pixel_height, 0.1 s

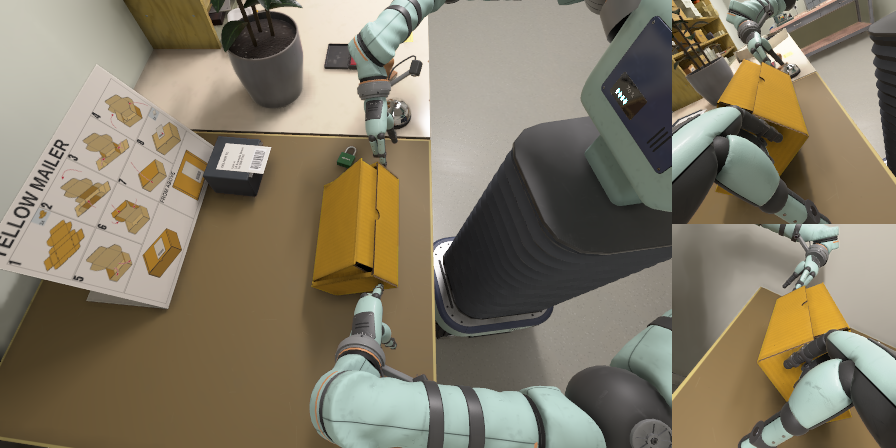R 71 565 435, 31 92 -25, -33 -14 -93, 54, tips 13 -7 104, 12 81 106, 6 37 63. L 43 566 104, 35 92 19, 16 14 -98, 59, tips 13 11 103, 12 -85 105, 5 -37 62. Base. Camera 680, -6 90 44, 100 7 0

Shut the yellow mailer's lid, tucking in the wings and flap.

R388154117499499500513t500500500i504529484m500500500 L384309116501501500512t500500500i504472484m500500500 B500500500
